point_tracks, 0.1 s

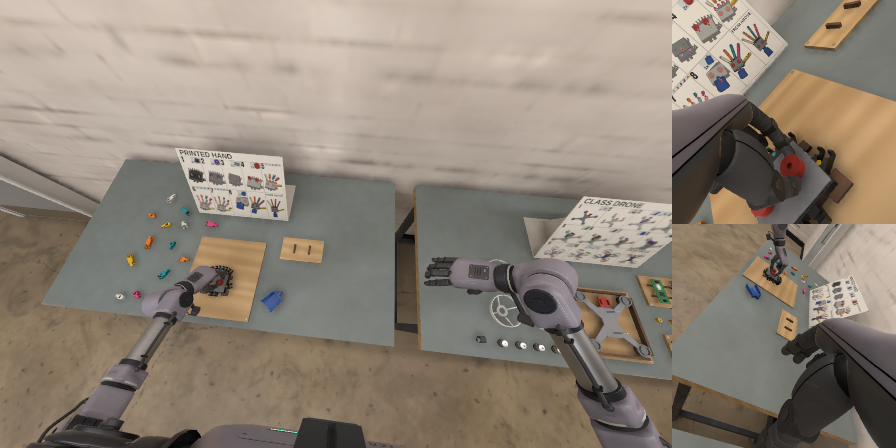R 318 172 628, 0 39 92, -96 -26 11, 96, tips 15 -12 123, 26 105 124, 5 106 125, -16 106 122, -40 102 103. L -461 226 876, -1 39 92, -40 84 -36, 9, tips 15 -30 124, 22 -63 125, 5 -45 63, -12 -43 56, -28 -39 51. Base. Camera 944, 0 -39 -92
0: (472.7, 277.3, 0.518)
1: (469.5, 290.4, 0.622)
2: (427.6, 278.4, 0.634)
3: (0.015, -0.012, 0.123)
4: (0.026, 0.105, 0.124)
5: (0.005, 0.106, 0.125)
6: (-0.016, 0.106, 0.122)
7: (-0.040, 0.102, 0.103)
10: (200.5, 275.4, 0.766)
11: (215.0, 284.1, 0.871)
12: (219.3, 277.2, 0.881)
13: (0.015, -0.030, 0.124)
14: (0.022, -0.063, 0.125)
15: (0.005, -0.045, 0.063)
16: (-0.012, -0.043, 0.056)
17: (-0.028, -0.039, 0.051)
base: (0.000, 0.000, 0.000)

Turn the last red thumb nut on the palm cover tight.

0: (472.9, 277.2, 0.518)
1: (469.6, 290.4, 0.622)
2: (427.7, 278.3, 0.634)
10: (201.0, 274.9, 0.766)
11: (215.6, 282.3, 0.874)
12: (219.9, 278.6, 0.879)
13: (0.017, -0.043, 0.121)
14: (0.021, -0.051, 0.121)
17: (-0.027, -0.039, 0.051)
